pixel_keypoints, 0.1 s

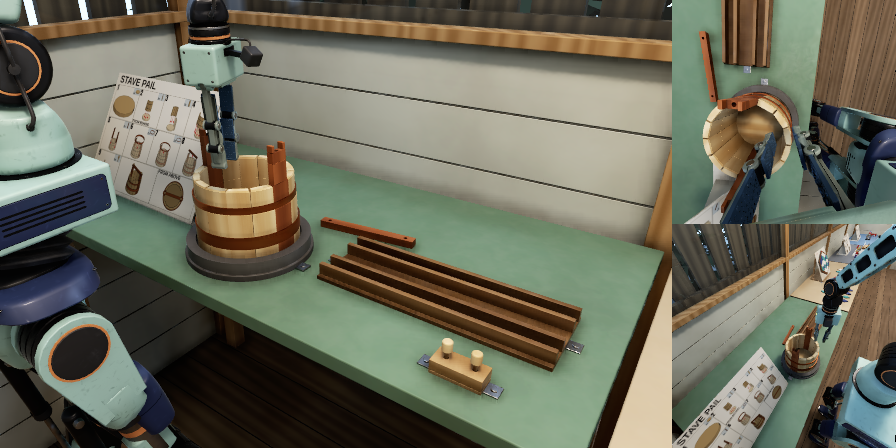R -192 -124 932, 2 89 46, -28 45 -85, 31. Base. Camera 545, -1 -89 -45

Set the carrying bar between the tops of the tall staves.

R405247505418349503404361504 B500500500
